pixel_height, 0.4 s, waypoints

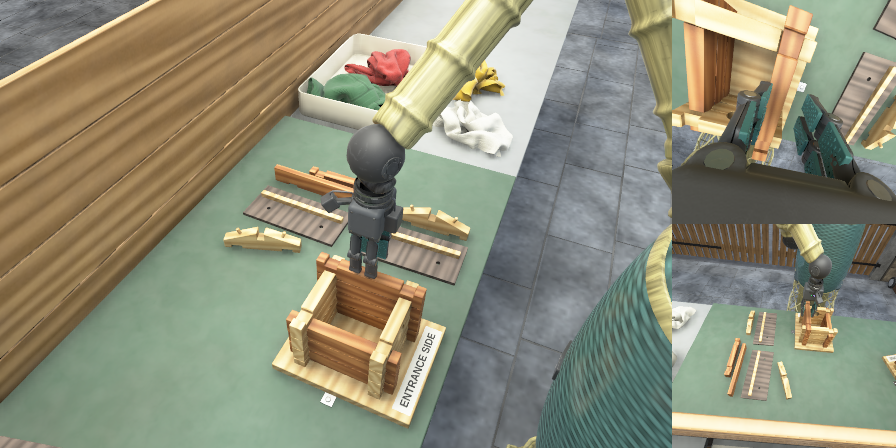R 54 688 612, -1 100 1, 43 0 90, 40. Base. Camera 880, -1 70 71, 100 1 0

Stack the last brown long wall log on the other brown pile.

R359208178500500500495 B500500500
